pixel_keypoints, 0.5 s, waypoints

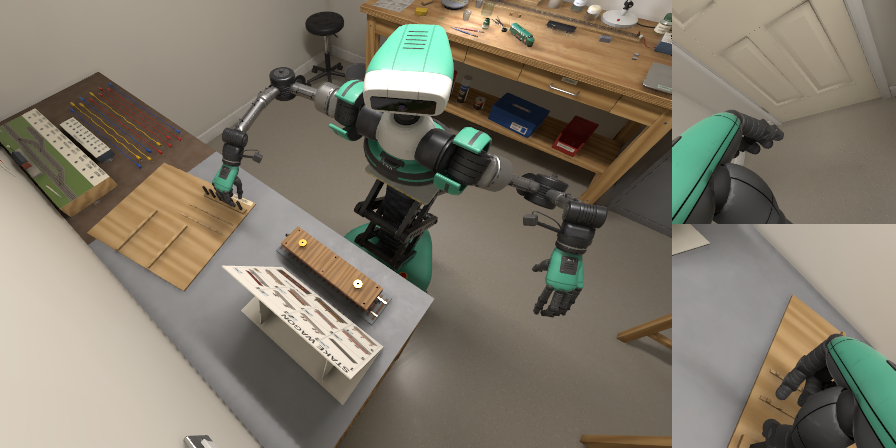R -356 -85 1120, 4 57 82, -51 72 -47, 11, tips 15 28 124, 15 64 126, 6 44 74, -10 40 66, -21 40 59. L 519 167 810, 5 54 84, 25 -82 51, 96, tips 15 12 123, 21 -106 124, 4 -106 125, -13 -107 122, -28 -104 102. Base. Camera 1826, -5 -55 -84

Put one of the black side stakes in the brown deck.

R351402576367433568364438574t500501500i500501500m500500501r500500501l500500500 L725566500
